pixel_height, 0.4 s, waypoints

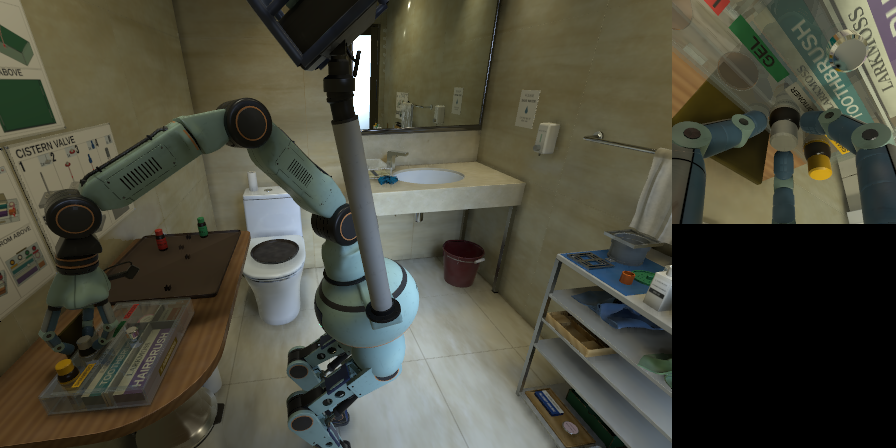R -490 441 465, -15 98 -15, 47 -6 -88, 33, tips 0 -25 146, 20 12 146, -22 12 146. Base. Camera 516, -1 41 91, 100 2 0

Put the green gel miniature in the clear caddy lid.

R084338078500500500507t500496500i504502500m497502500
